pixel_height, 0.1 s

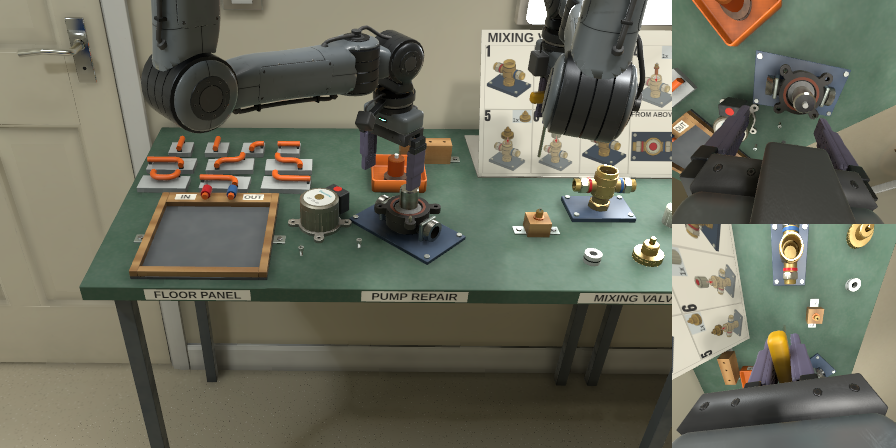R 379 503 1085, 0 100 0, 16 0 -99, 21. L 96 578 1009, 1 100 0, 70 0 -71, 94. Base. Camera 701, 0 56 83, 100 0 0

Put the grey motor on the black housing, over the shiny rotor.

R547113198500500500494 L364171119500500500500
